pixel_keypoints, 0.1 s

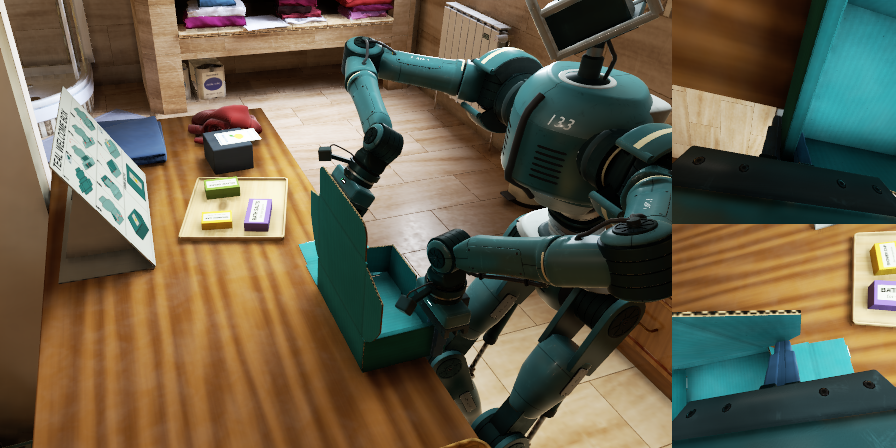R -27 8 1173, -56 78 28, -34 -52 78, 0. L 176 218 1055, -4 84 54, -35 -52 78, 9. Base. Camera 778, 3 -83 -55

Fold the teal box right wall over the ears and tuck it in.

R512429503482508501479499506 L606604502595675499600687505 B500500500
